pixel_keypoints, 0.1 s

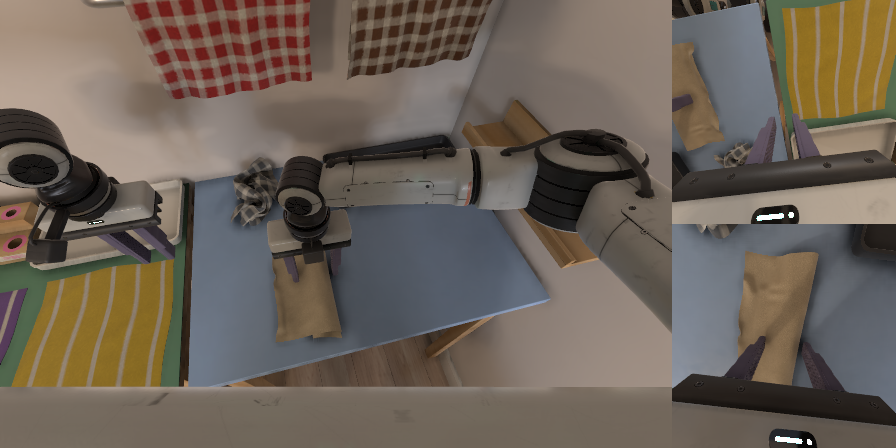R -42 96 601, 0 56 83, 98 -16 11, 68. L -316 51 524, -2 49 87, -98 18 -12, 30. Base. Head 0 56. Camera 574, 0 -56 -83

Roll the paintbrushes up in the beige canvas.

R474524506457576505499564505 B500500500
